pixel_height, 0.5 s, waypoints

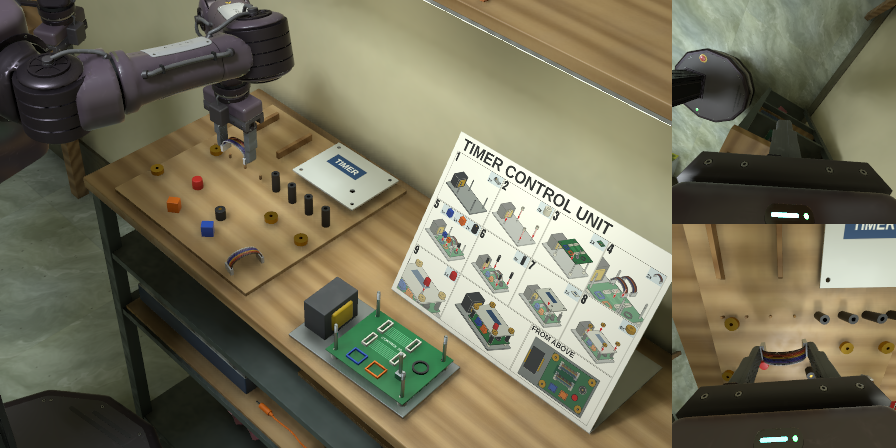R -188 1213 1582, 0 100 0, 74 0 -67, 65. L -528 1170 1770, 0 100 -1, 35 0 94, 0. Base. Camera 1307, 0 66 75, 100 0 0

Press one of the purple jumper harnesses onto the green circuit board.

R265157137500501500490 L068071137500500500501 B500500500
